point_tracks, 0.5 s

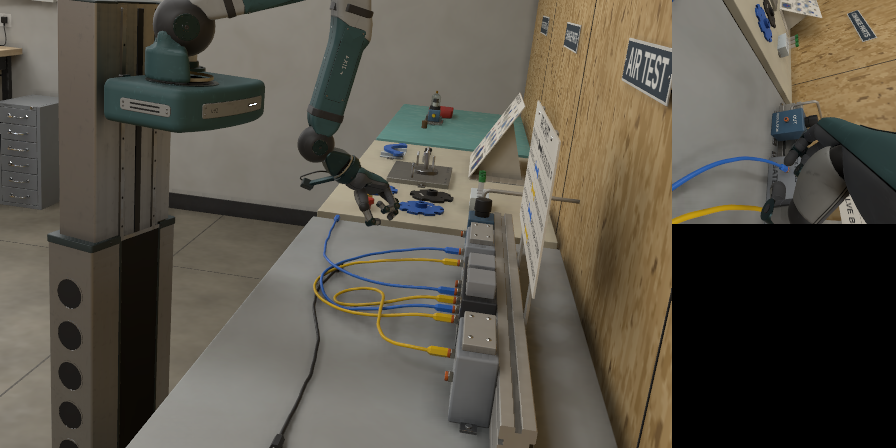R 109 0 1716, 39 92 -2, 69 -27 67, 14, tips 17 27 106, 17 68 107, 6 44 74. Base. Camera 582, 9 -96 -28
0: (363.9, 171.7, 1.719)
1: (380.4, 225.2, 1.705)
2: (390.6, 220.9, 1.727)
3: (0.017, 0.027, 0.106)
4: (0.017, 0.068, 0.107)
5: (0.006, 0.044, 0.074)
base: (0.000, 0.000, 0.000)

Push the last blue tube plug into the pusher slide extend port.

0: (357.4, 162.8, 1.772)
1: (369.3, 214.9, 1.797)
2: (380.2, 208.8, 1.813)
3: (0.017, 0.026, 0.106)
4: (0.017, 0.067, 0.107)
